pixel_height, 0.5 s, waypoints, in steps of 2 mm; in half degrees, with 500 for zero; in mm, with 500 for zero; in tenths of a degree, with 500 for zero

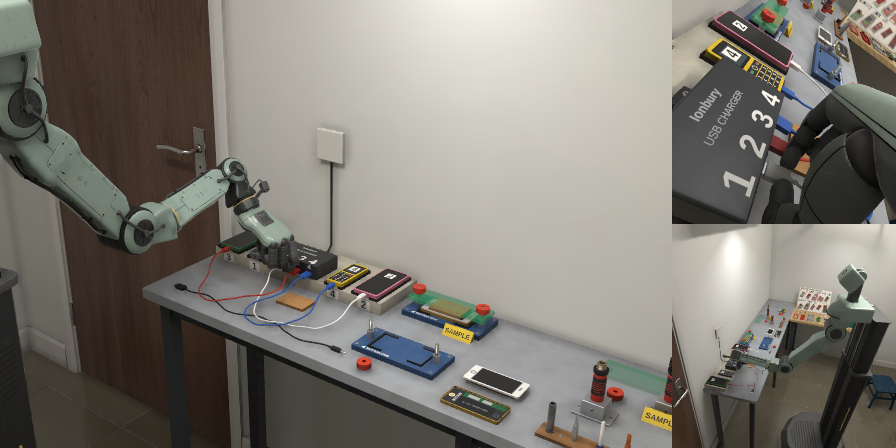R -133 885 1837, 8 100 0, 73 -6 -69, 4, tips 23 39 128, 25 70 131, 8 54 75, -13 51 67. Base. Camera 1728, 0 38 92, 100 0 0

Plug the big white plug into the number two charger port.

R279270421499502500496t501508498i501493496m500500500r500499500
